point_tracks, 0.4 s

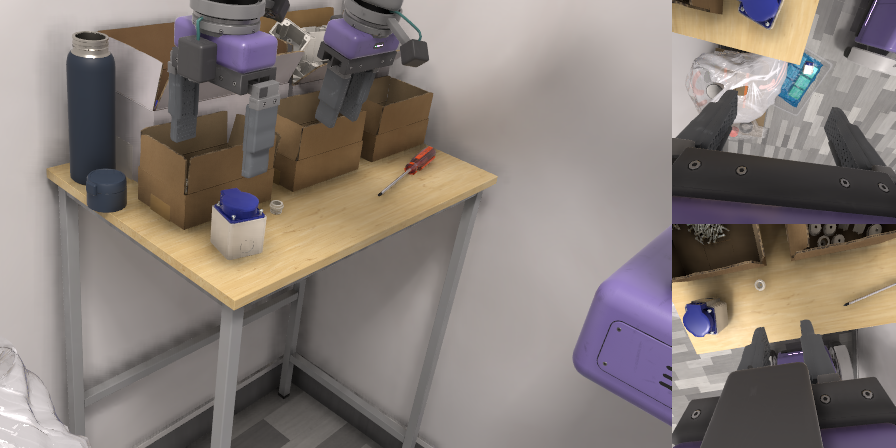R 3 -146 954, -28 77 57, 66 -28 70, 36. L -121 -81 753, -14 87 48, 78 39 -49, 94. Camera 493, 14 -87 -48
0: (365.9, 25.4, 0.885)
1: (323.3, 114.3, 0.934)
2: (351.3, 106.8, 0.973)
10: (224.9, 28.1, 0.695)
11: (257.8, 163.8, 0.725)
12: (179.8, 125.8, 0.781)

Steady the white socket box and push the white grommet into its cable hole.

0: (344.5, 53.8, 0.894)
1: (299.5, 137.1, 0.947)
2: (328.2, 128.8, 0.986)
10: (222.3, 40.0, 0.713)
11: (266.9, 164.0, 0.764)
12: (164.3, 141.1, 0.778)
